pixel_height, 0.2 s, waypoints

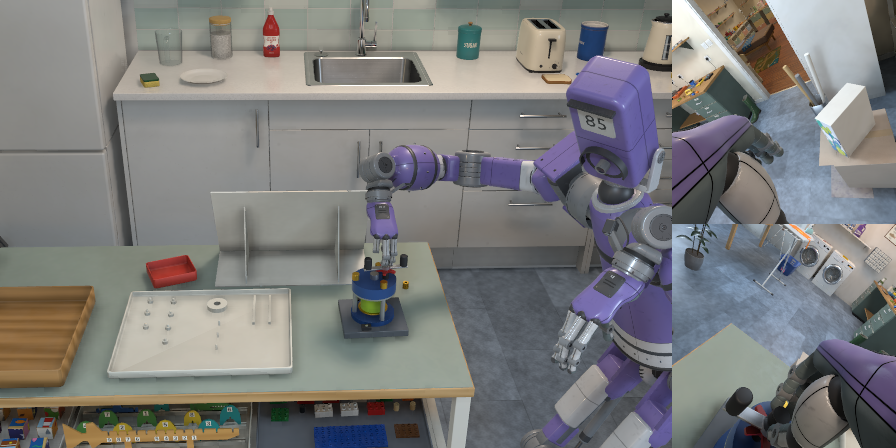R 138 986 1691, 0 100 0, 11 0 -99, 12, tips 15 33 124, 23 61 126, 6 59 125, -10 43 56. L 413 772 1051, 0 100 0, 83 0 56, 96, tips 15 12 123, 21 -106 124, 4 -106 125, -13 -107 122. Base. Camera 1169, 1 47 88, 100 -2 0

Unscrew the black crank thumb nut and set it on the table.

R385254193501501500488t501511497i499493498m500496499r500500500 L583346396500501500500 B500500500
